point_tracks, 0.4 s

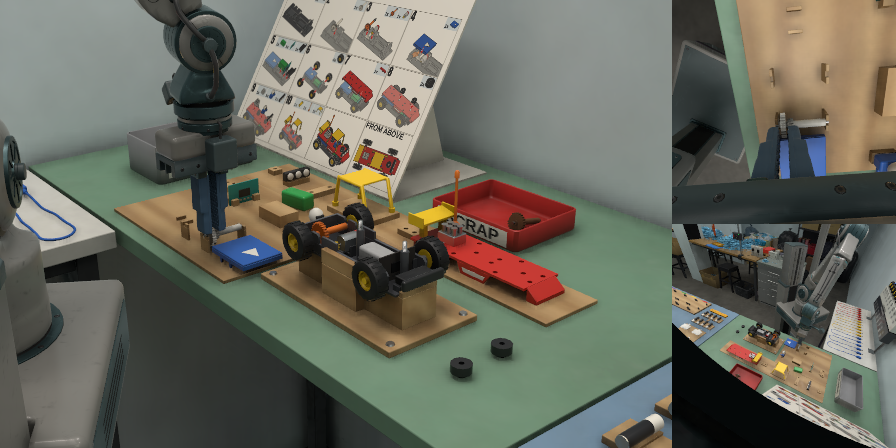R -152 -3 1134, 1 92 38, 79 -24 56, 8. Base. Camera 476, -1 -92 -39
0: (204.2, 125.3, 1.088)
1: (200.1, 222.9, 1.126)
2: (220.3, 217.4, 1.142)
base: (0.000, 0.000, 0.000)

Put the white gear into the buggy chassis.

0: (204.2, 121.7, 1.086)
1: (201.2, 219.2, 1.125)
2: (219.3, 214.3, 1.140)
